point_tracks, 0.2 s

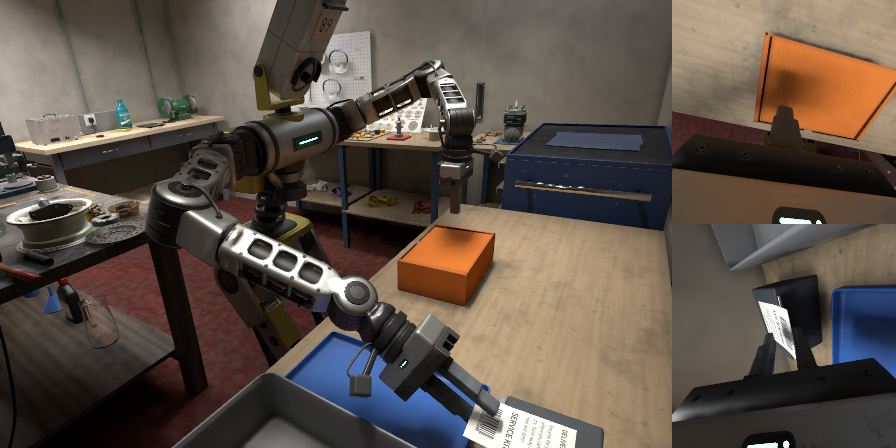R 181 233 516, 76 59 -27, -36 73 58, 25. L 293 -38 1014, 6 93 37, -54 34 -77, 0. Base. Camera 508, -6 -93 -37
0: (402.2, 345.0, 0.548)
1: (489.8, 400.7, 0.503)
2: (469.4, 417.4, 0.529)
10: (456.5, 159.3, 0.969)
11: (453.0, 208.7, 1.006)
12: (455.6, 206.1, 1.021)
base: (0.000, 0.000, 0.000)

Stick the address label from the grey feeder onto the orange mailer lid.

0: (402.1, 338.8, 0.544)
1: (487.2, 397.1, 0.503)
2: (472.6, 409.3, 0.521)
10: (456.4, 159.2, 0.969)
11: (452.9, 208.6, 1.006)
12: (455.5, 206.0, 1.022)
